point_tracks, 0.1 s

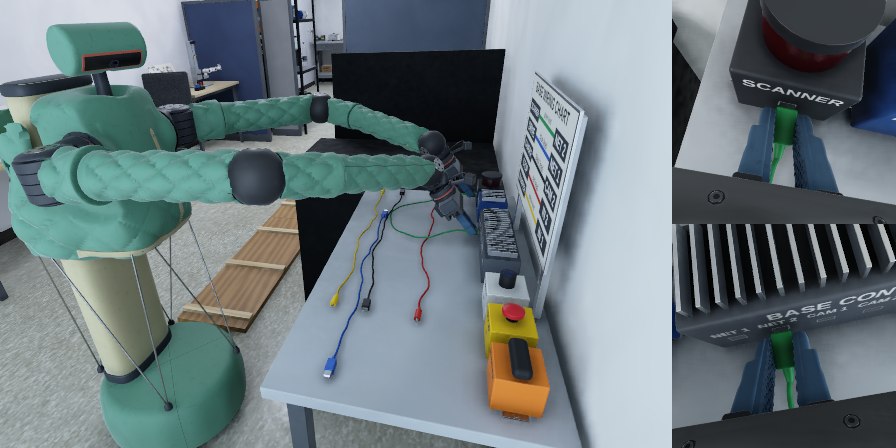R 379 13 1134, 64 75 19, -27 45 -85, 16. L 450 -108 1362, 66 73 18, -26 45 -85, 16. Base. Camera 586, -4 -89 -46
0: (445.4, 194.9, 1.111)
1: (470.2, 224.6, 1.150)
2: (470.5, 230.5, 1.119)
10: (447.3, 163.9, 1.340)
11: (469.1, 193.0, 1.347)
12: (468.9, 188.8, 1.377)
base: (0.000, 0.000, 0.000)

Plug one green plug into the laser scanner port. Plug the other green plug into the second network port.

0: (449.1, 195.1, 1.109)
1: (474.3, 225.9, 1.140)
2: (474.5, 229.2, 1.123)
10: (450.1, 164.1, 1.337)
11: (472.2, 192.1, 1.351)
12: (472.0, 189.8, 1.368)
